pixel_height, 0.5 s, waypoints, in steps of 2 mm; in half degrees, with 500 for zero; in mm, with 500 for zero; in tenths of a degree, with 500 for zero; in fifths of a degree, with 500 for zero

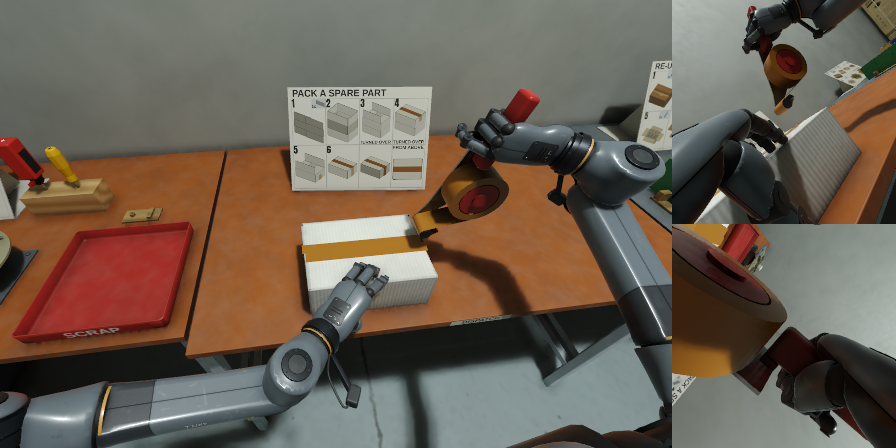R 248 260 504, -41 -9 91, -90 -11 -41, 0, tips 30 73 98, 26 74 119, 6 31 74, -11 24 74. L 64 542 316, 37 75 54, -41 66 -63, 89, tips 17 6 124, 28 -99 125, 6 -99 124, -17 -100 121. Base. Head -14 46. Camera 1443, 0 72 70, 100 0 0

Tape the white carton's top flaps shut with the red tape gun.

R521142566495500530500t502519477i499490498m500501497r500499498 L366303444495500503485t500500500i499513501m500518500r500501500
